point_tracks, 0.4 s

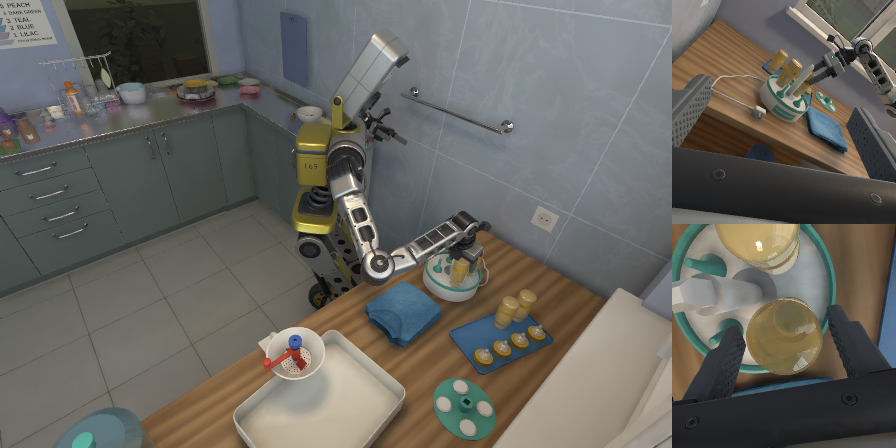R 418 127 1196, 23 61 76, 63 50 -60, 67. L 260 -365 1569, 56 58 -59, -73 1 -69, 110. Base. Camera 988, 3 -78 -62
0: (462.2, 240.7, 1.106)
1: (450.3, 254.2, 1.222)
2: (472.4, 268.9, 1.171)
10: (377.4, 127.4, 1.640)
11: (385.5, 136.8, 1.524)
12: (403.8, 141.3, 1.614)
base: (0.000, 0.000, 0.000)

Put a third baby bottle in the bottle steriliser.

0: (465.9, 229.5, 1.078)
1: (453.3, 244.5, 1.195)
2: (476.1, 259.1, 1.143)
